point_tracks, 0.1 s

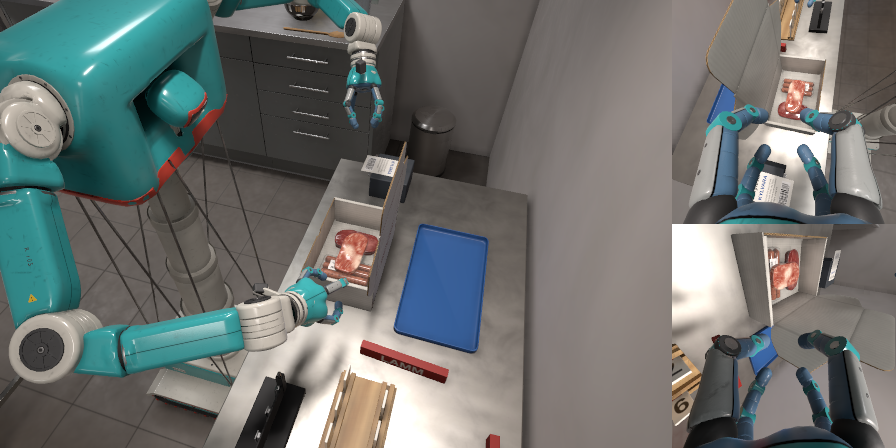R -12 130 850, 46 -9 88, 74 -51 -44, 46, tips 0 -30 123, 29 0 123, 0 29 123, -29 0 123. L 68 -243 1054, 2 100 7, -79 7 -61, 49, tips 0 32 123, 31 0 123, 0 -31 123, -31 0 123. Base. Camera 915, 0 -68 -73
0: (294.8, 306.2, 0.744)
1: (316.3, 297.8, 0.864)
2: (341.4, 282.8, 0.835)
3: (0.000, -0.030, 0.123)
4: (0.029, 0.000, 0.123)
5: (0.000, 0.029, 0.123)
6: (-0.029, 0.000, 0.123)
10: (362.4, 69.6, 1.045)
11: (352.2, 119.9, 1.033)
12: (374.2, 122.1, 1.075)
13: (0.000, 0.032, 0.123)
14: (0.031, 0.000, 0.123)
15: (0.000, -0.031, 0.123)
16: (-0.031, 0.000, 0.123)
base: (0.000, 0.000, 0.000)

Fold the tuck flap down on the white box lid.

0: (309.4, 317.1, 0.738)
1: (329.2, 306.0, 0.859)
2: (354.9, 291.5, 0.829)
4: (0.030, 0.000, 0.123)
5: (0.000, 0.030, 0.123)
6: (-0.030, 0.000, 0.123)
10: (381.2, 69.2, 1.028)
11: (367.7, 117.9, 1.006)
12: (391.5, 122.9, 1.042)
14: (0.031, 0.000, 0.124)
